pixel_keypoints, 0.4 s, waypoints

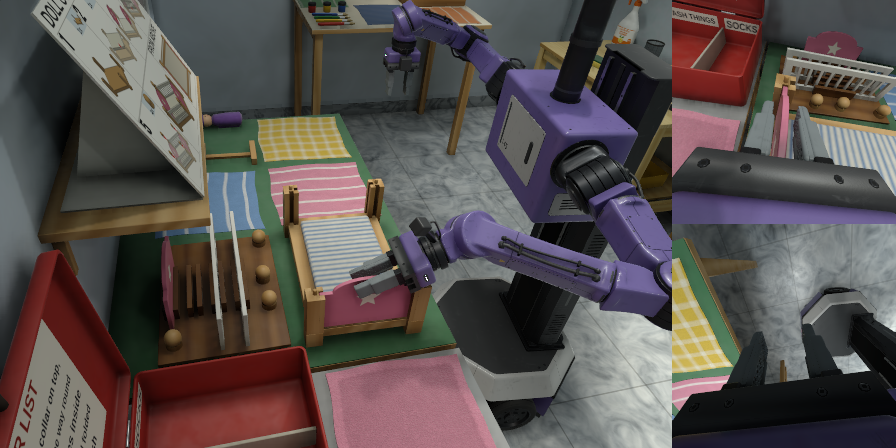R 184 -401 1532, -5 77 63, 98 -9 19, 43. L 43 103 901, -91 40 9, -20 -63 75, 26. Base. Camera 793, 5 -77 -63

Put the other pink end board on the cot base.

R565240500 L587543496520569497526597496 B500500500
